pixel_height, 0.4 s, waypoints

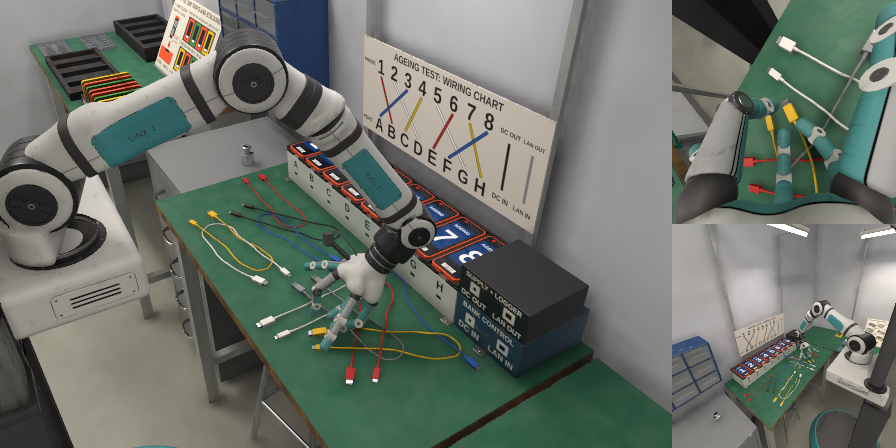R -27 813 872, -63 77 -11, 75 64 13, 33, tips 0 -24 147, 113 -36 129, 14 20 146, -14 20 147, -112 -36 130. Base. Camera 861, -1 57 82, 100 1 0

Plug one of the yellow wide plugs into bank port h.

R323320033500503500501t500499500i500500500m500500500r500500500l499500499 B500500500
